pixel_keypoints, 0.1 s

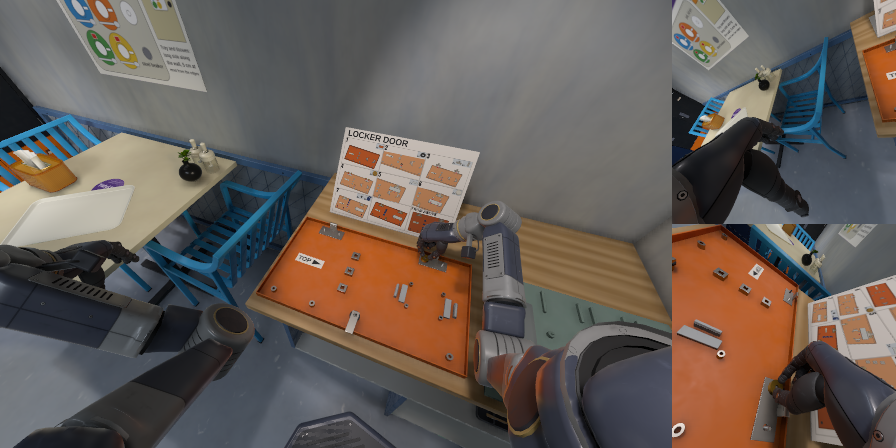R 276 93 777, 1 69 73, -82 -41 39, 1, tips 15 35 125, 16 58 126, 6 43 75, -10 40 66, -22 39 59. L -424 114 503, 0 69 73, 19 71 -67, 96, tips 15 12 123, 21 -106 124, 4 -106 125, -13 -107 122, -28 -104 102. Base. Camera 667, 0 -68 -73

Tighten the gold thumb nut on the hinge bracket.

R601505500594544504584544496t500500500i500500500m500500499r500500500l500500500 L241528500 B500500500
